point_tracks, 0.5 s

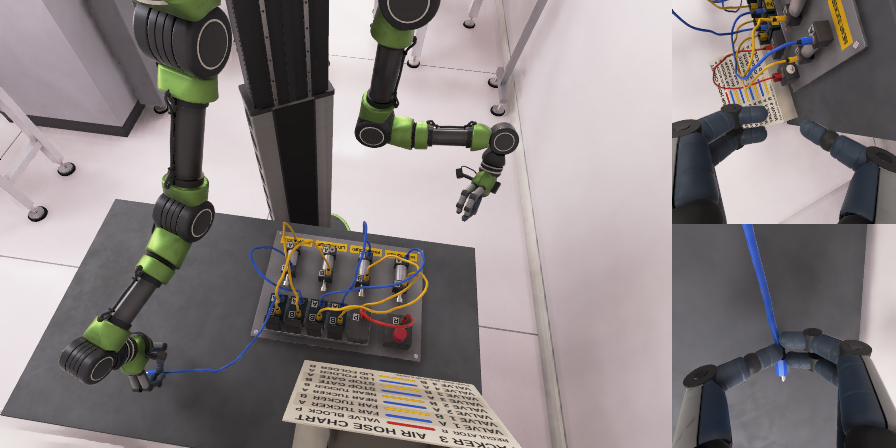R -442 382 958, 19 72 67, -12 69 -71, 0, tips 0 -10 127, 12 4 131, -12 8 130. L 351 -17 1055, -54 84 -7, 38 32 87, 31, tips 0 24 129, 12 -24 130, -12 -24 130. Base. Camera 1073, 2 -51 -86
0: (133.5, 351.3, 0.877)
1: (161.3, 370.9, 0.965)
2: (157.8, 378.7, 0.951)
3: (0.000, -0.010, 0.127)
4: (0.012, 0.004, 0.131)
5: (-0.012, 0.008, 0.130)
10: (483.4, 180.9, 1.064)
11: (462.2, 219.8, 1.077)
12: (460.5, 213.7, 1.033)
13: (0.000, 0.024, 0.129)
14: (0.012, -0.024, 0.130)
15: (-0.012, -0.024, 0.130)
base: (0.000, 0.000, 0.000)

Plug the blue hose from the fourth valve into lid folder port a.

0: (133.6, 351.3, 0.877)
1: (161.4, 370.9, 0.965)
2: (157.9, 378.7, 0.951)
3: (0.000, 0.002, 0.119)
4: (0.012, -0.008, 0.122)
5: (-0.012, -0.002, 0.124)
10: (483.4, 180.9, 1.064)
11: (462.3, 219.9, 1.078)
12: (460.5, 213.7, 1.033)
13: (0.000, 0.024, 0.130)
